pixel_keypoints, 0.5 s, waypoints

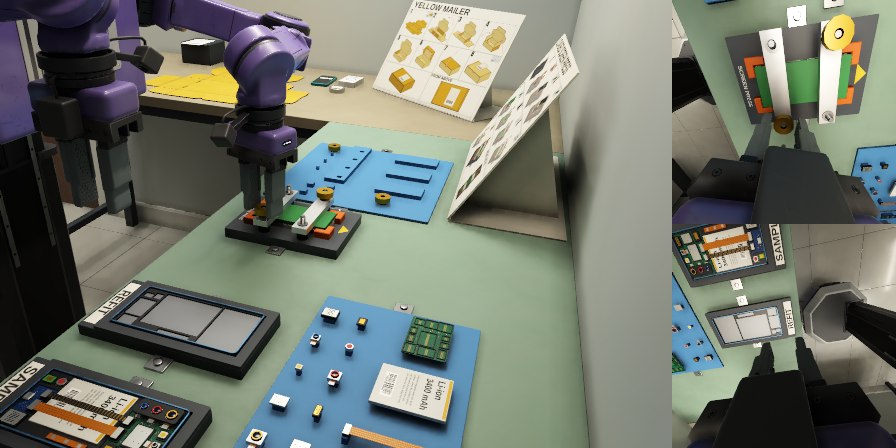R -254 -31 592, -4 89 46, -95 -18 27, 33. L -110 -30 822, -4 89 45, 80 30 -52, 35. Base. Camera 411, 4 -89 -46

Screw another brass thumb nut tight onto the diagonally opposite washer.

R247290500 L425354500444472515409468485 B500500500
